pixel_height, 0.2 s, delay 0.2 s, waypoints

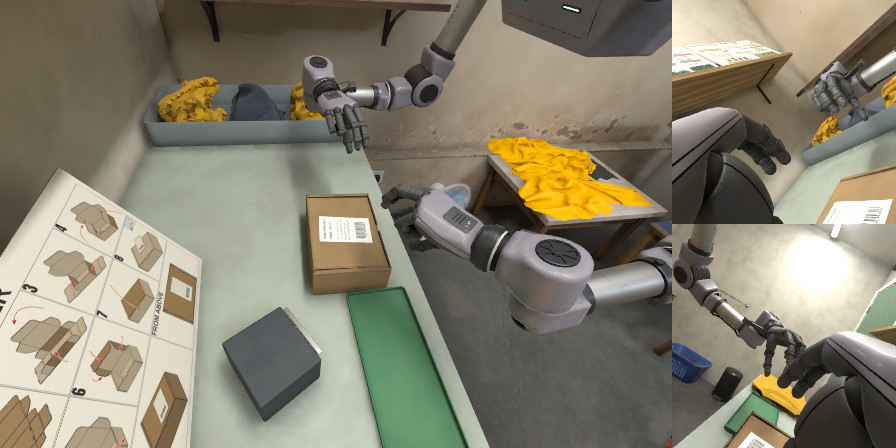R 68 371 637, 31 78 -54, 21 -61 -76, 74, tips 15 2 125, 24 90 125, 5 91 125, -11 40 66, -27 37 59. L 141 368 385, -47 75 46, 54 66 -53, 72, tips 15 -3 124, 24 -90 125, 5 -91 125, -11 -40 66, -27 -38 60. Base. Camera 566, 5 70 71, 100 -7 0

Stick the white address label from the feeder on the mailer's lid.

R351124223500500500501t500500500i500500500m500500500r500500500l500500500 L402222197501500501501t500500500i500500500m500499500r500500500l500500500 B500500500
